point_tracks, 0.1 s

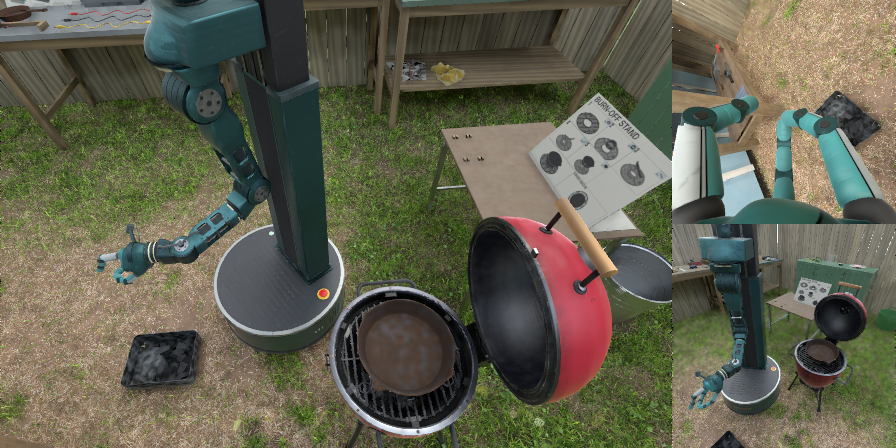R -651 147 1039, -79 45 42, 60 44 67, 19, tips 0 -42 152, 4 3 151, -5 3 150. Base. Camera 1465, -2 -64 -77
0: (138.1, 255.8, 0.989)
1: (109.0, 270.2, 1.026)
2: (122.5, 274.7, 1.052)
3: (0.000, -0.042, 0.152)
4: (0.004, 0.003, 0.151)
5: (-0.005, 0.003, 0.150)
base: (0.000, 0.000, 0.000)

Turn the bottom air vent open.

0: (138.1, 255.9, 0.988)
1: (104.5, 268.8, 1.017)
2: (126.6, 276.2, 1.060)
3: (0.000, -0.043, 0.151)
4: (-0.022, -0.013, 0.128)
5: (0.020, -0.012, 0.129)
